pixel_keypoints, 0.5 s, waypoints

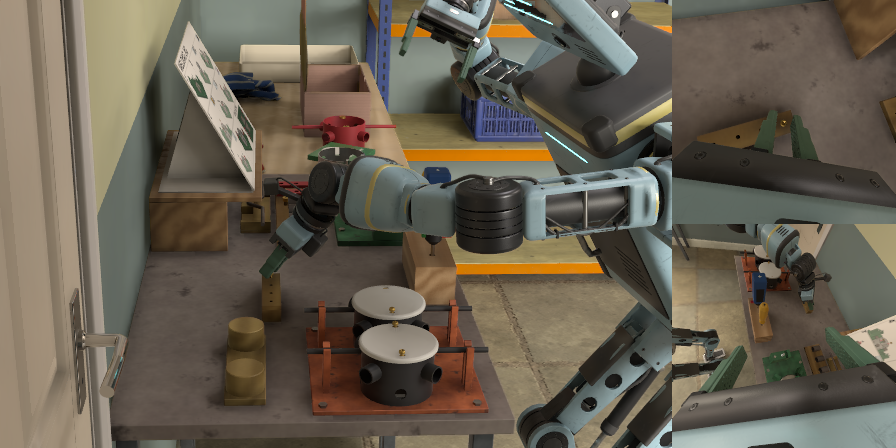R 182 -303 2039, -32 85 -42, -91 -40 -12, 110. L -112 74 1883, -54 67 51, 41 -32 85, 21. Camera 1630, 2 -93 -37

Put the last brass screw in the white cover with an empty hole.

R613184500 L471493500437559495433566505
